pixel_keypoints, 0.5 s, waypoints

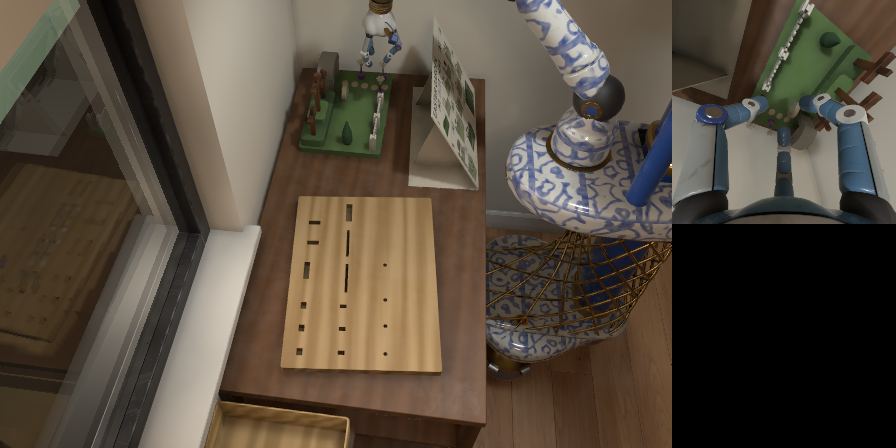R 109 -456 1668, -3 62 79, -99 -14 8, 41, tips 0 -29 146, 25 14 146, -25 15 146. Base. Camera 1299, -4 -61 -79

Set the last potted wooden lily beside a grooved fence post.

done
